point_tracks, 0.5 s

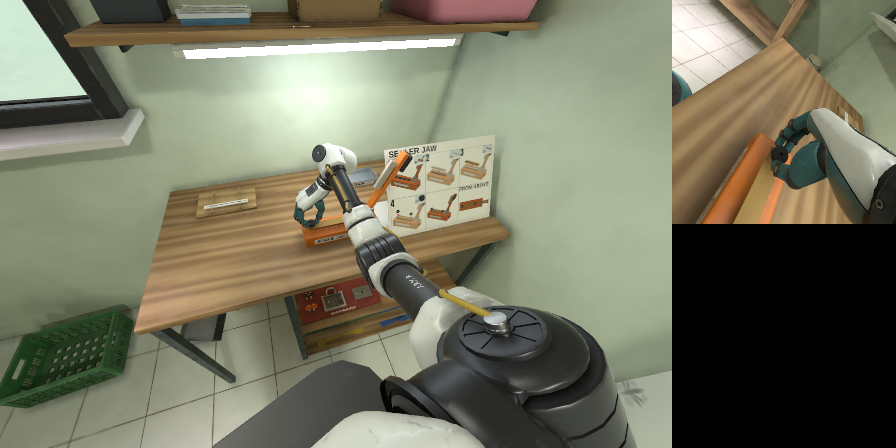R -81 -7 779, -2 68 73, -94 25 -25, 18, tips 15 30 124, 24 63 125, 6 63 125, -10 42 56, -22 42 51. Base. Head -34 45. Camera 1449, 2 -68 -73
0: (307.7, 192.3, 0.691)
1: (315.8, 219.3, 0.784)
2: (304.5, 222.2, 0.774)
3: (0.015, 0.030, 0.124)
4: (0.024, 0.063, 0.125)
5: (0.006, 0.063, 0.125)
6: (-0.010, 0.042, 0.056)
7: (-0.022, 0.042, 0.051)
base: (0.000, 0.000, 0.000)
head: (-0.595, 0.787)

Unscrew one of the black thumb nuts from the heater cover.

0: (308.0, 192.1, 0.691)
1: (313.0, 219.0, 0.784)
2: (307.3, 222.4, 0.773)
3: (0.017, 0.048, 0.117)
4: (0.022, 0.056, 0.122)
5: (0.006, 0.054, 0.121)
6: (-0.011, 0.042, 0.056)
7: (-0.022, 0.042, 0.050)
head: (-0.592, 0.788)
